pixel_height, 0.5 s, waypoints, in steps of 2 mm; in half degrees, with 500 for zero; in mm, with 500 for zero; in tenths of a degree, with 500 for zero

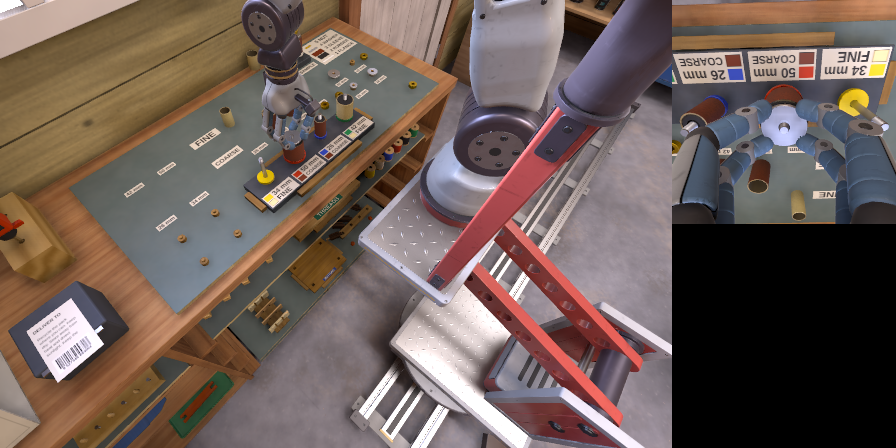R -96 517 524, 0 100 0, -67 -1 -74, 21, tips 19 -18 146, 18 19 145, -18 19 146, -18 -19 145. Base. Camera 1444, 1 87 49, 100 -1 0

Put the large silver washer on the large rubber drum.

R291134463500500500506t500496500i500504500m500504500r500496500 B500500500
